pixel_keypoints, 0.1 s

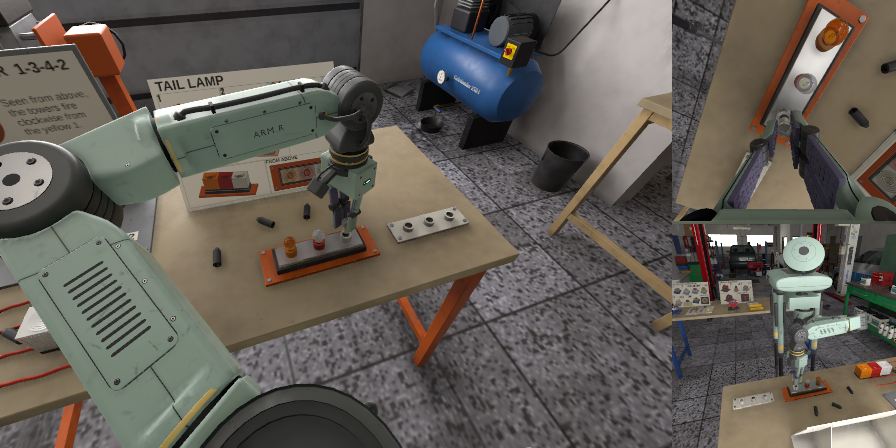R 21 -8 590, 0 68 73, -72 -51 48, 16. Base. Camera 1315, 0 -68 -73

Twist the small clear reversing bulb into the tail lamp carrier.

R511428516515503516504493511 B500500500
